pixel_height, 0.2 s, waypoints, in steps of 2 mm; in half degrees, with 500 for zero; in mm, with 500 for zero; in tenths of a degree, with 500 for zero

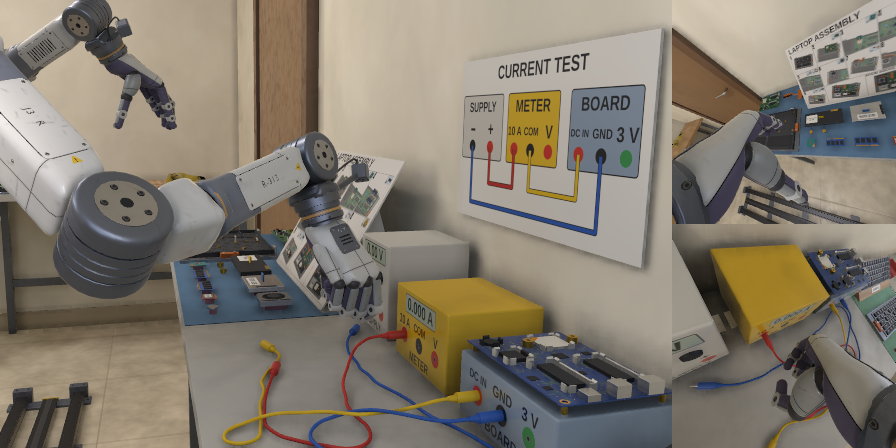R 16 272 897, -13 95 30, 71 30 -64, 8, tips 18 31 106, 18 64 108, 6 44 74, -10 41 66, -21 39 59. L -382 11 1335, 0 100 0, -70 0 -71, 96, tips 15 12 123, 21 -106 124, 4 -106 125, -13 -107 122, -28 -104 102. Base. Camera 1138, 0 16 99, 100 -1 0

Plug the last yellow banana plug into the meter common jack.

R335312433500481494499t500499500i500500500m500500500r500500500l501500499 B500500500
